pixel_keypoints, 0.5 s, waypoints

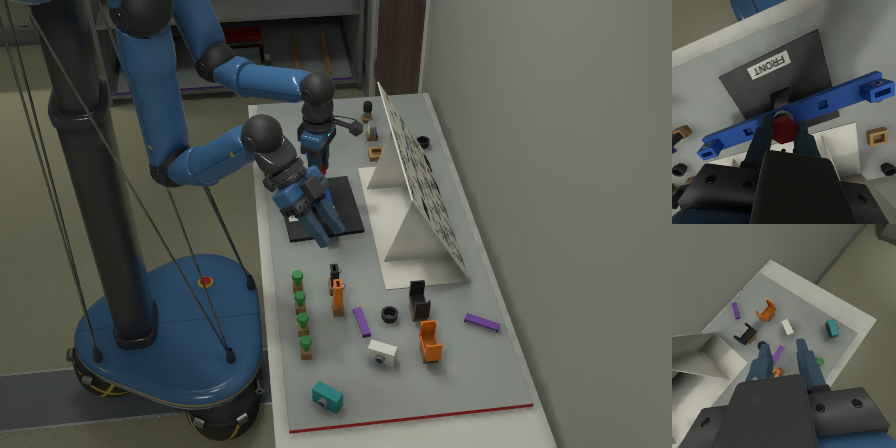R -11 19 1489, 55 80 23, -58 56 -59, 33. L -40 -130 1867, 0 72 70, 38 -65 66, 30. Base. Camera 1348, 0 -72 -70

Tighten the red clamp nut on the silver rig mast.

R457436500 L481355500488405503477429498 B500500500
